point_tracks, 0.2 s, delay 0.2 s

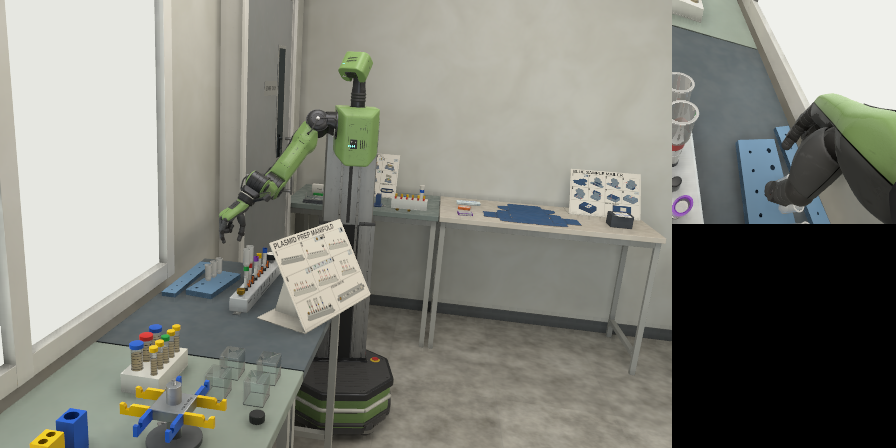R -371 53 2120, -8 96 28, -81 10 -57, 27, tips 15 18 124, 15 76 125, 6 43 74, -10 40 66. Base. Camera 803, 6 -97 -25
0: (231.4, 205.3, 2.087)
1: (236.5, 237.1, 2.133)
2: (224.4, 238.7, 2.106)
3: (0.015, 0.018, 0.124)
4: (0.015, 0.076, 0.125)
5: (0.006, 0.043, 0.074)
6: (-0.010, 0.040, 0.066)
base: (0.000, 0.000, 0.000)

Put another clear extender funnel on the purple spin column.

0: (220.7, 215.8, 2.145)
1: (226.5, 247.0, 2.188)
2: (213.8, 247.8, 2.170)
6: (-0.010, 0.041, 0.065)
